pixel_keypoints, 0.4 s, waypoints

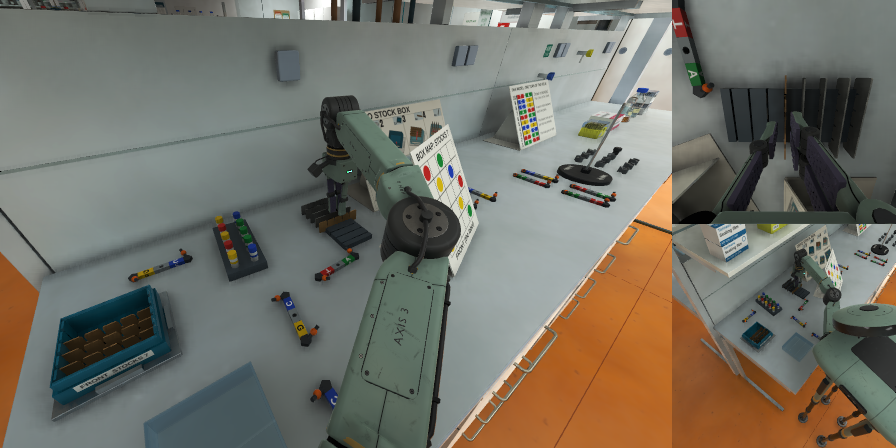R 8 -47 735, 0 82 57, -56 -48 68, 16. Base. Camera 452, 0 -82 -57

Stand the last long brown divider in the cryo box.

R501428526505490525497482524 B500500500
